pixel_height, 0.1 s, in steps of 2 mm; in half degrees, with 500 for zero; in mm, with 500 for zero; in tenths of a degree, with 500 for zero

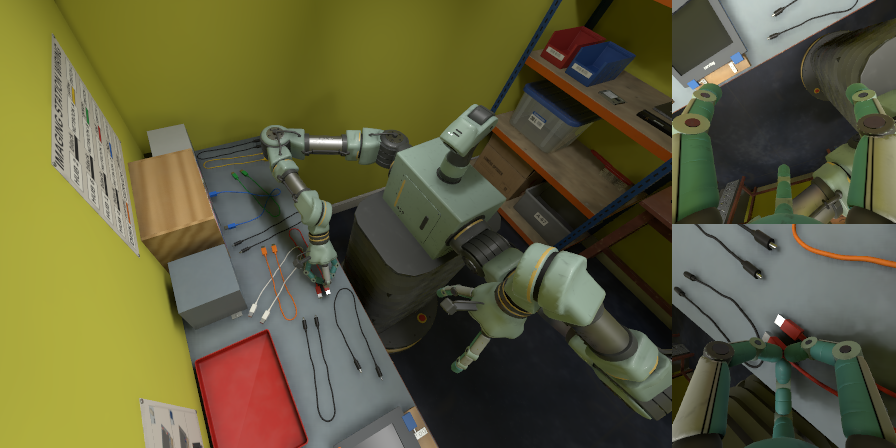R 43 892 385, 16 84 -52, -24 55 80, 6, tips 0 -11 131, 9 4 131, -10 5 132. L 317 589 171, 0 100 0, -50 0 87, 142, tips 0 82 147, 71 -41 147, -71 -41 147. Base. Camera 1714, 7 82 56, 100 -9 0

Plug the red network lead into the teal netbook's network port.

R324280420500500500498t500500500i498500499m502499499 L469327563500500500500 B500500500
